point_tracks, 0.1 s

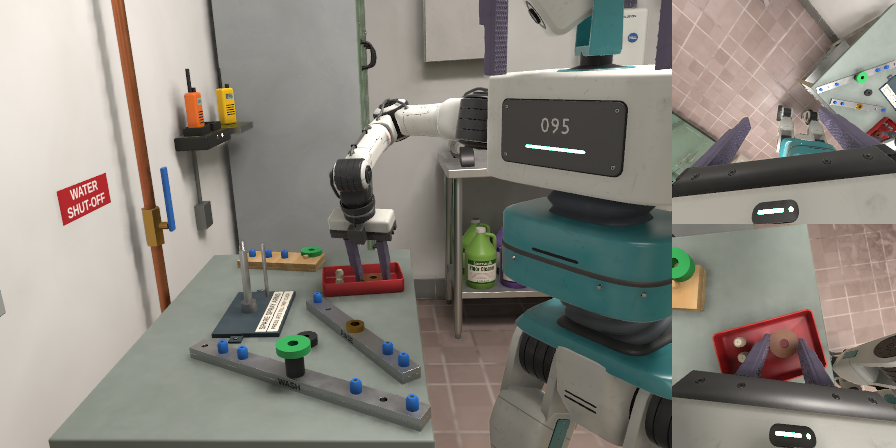R 80 113 1199, 19 80 57, 92 5 -38, 51. L 196 -138 457, 6 96 28, -72 -15 67, 128. Base. Camera 459, -6 -96 -27
0: (362.8, 231.1, 1.131)
1: (356.7, 273.4, 1.213)
2: (387.6, 276.1, 1.186)
10: (581.4, -106.4, 0.423)
11: (490.5, 60.9, 0.506)
12: (673.9, 51.1, 0.407)
base: (0.000, 0.000, 0.000)

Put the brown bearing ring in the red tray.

0: (362.8, 231.1, 1.131)
1: (353.5, 273.1, 1.216)
2: (391.0, 276.3, 1.183)
10: (580.9, -106.2, 0.423)
11: (490.1, 61.0, 0.506)
12: (673.4, 51.2, 0.407)
